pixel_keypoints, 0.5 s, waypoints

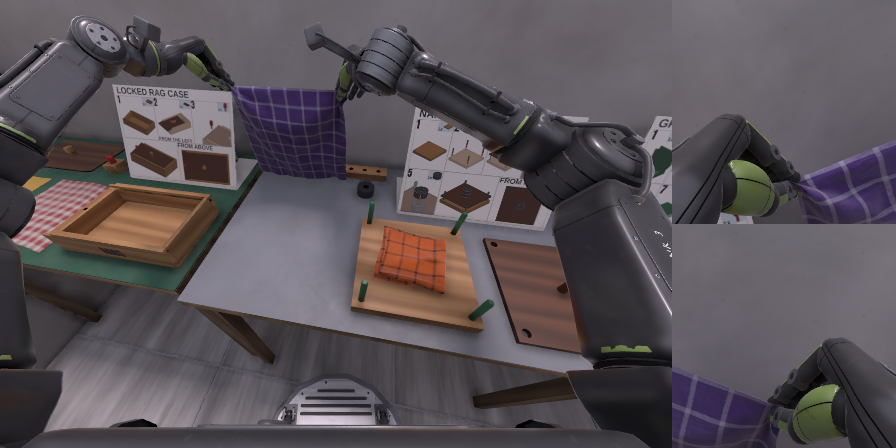R 10 -305 515, -33 13 94, 18 -96 20, 0, tips 14 38 125, 21 48 125, 4 48 126, -13 47 122, -28 49 109. L -263 -340 540, 50 24 83, -15 97 -19, 0, tips 12 -40 125, 21 -49 125, 4 -47 125, -12 -47 122, -27 -49 110. Base. Head 0 48. Camera 503, 0 -67 -74

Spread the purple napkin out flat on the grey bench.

R522237522500309518501298518t503514495i500493498m500496498r500500500l500500500 L337225524389297519391287519t504486495i499508497m501503499r500500500l500499500 B479490500
